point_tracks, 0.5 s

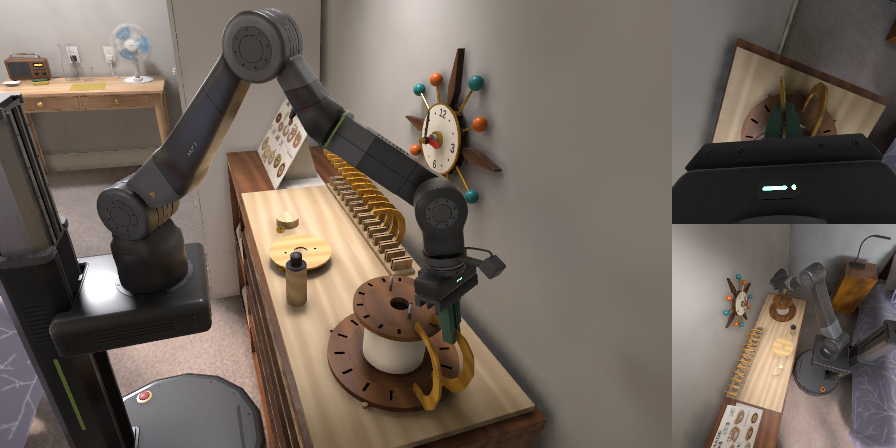R 193 184 703, 16 94 29, -73 32 -61, 5. Base. Camera 655, 4 -87 -49
0: (444.2, 267.5, 0.667)
1: (454.4, 329.3, 0.710)
2: (446.3, 336.2, 0.695)
base: (0.000, 0.000, 0.000)

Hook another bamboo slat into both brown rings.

0: (443.1, 272.7, 0.673)
1: (452.6, 334.3, 0.714)
2: (446.0, 340.1, 0.702)
